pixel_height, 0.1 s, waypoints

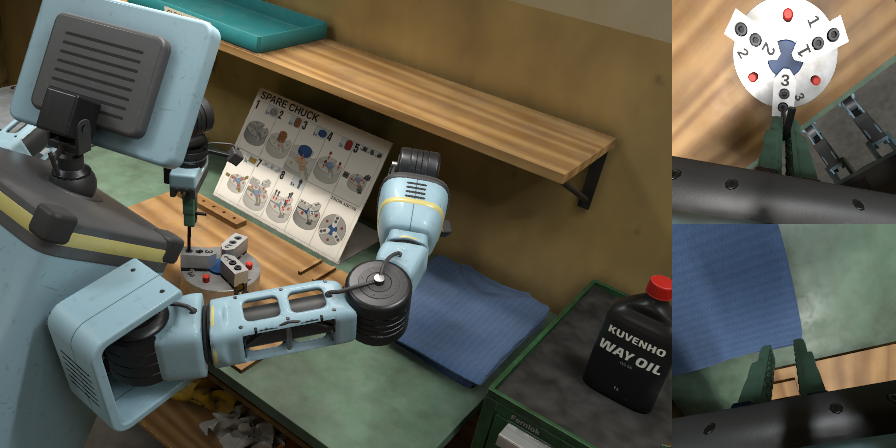R 203 731 1118, 0 100 -1, -65 0 -76, 22. L -202 710 1190, 3 100 0, -6 0 -100, 6. Base. Camera 893, 6 50 86, 99 -11 0

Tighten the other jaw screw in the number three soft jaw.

R398267162501500500500 L189218183499583500494 B500500500
